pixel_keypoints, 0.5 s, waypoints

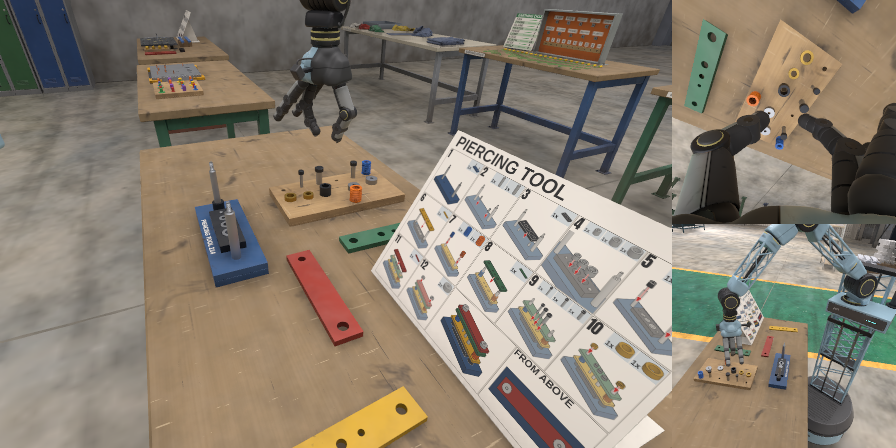R -23 -219 864, -1 84 54, -78 -35 52, 39, tips 0 -32 176, 30 125 157, 0 30 178, -30 122 159. Base. Camera 471, 1 -84 -54

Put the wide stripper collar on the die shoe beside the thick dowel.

R488370590498444582479433583t500500500m500501500r500503497
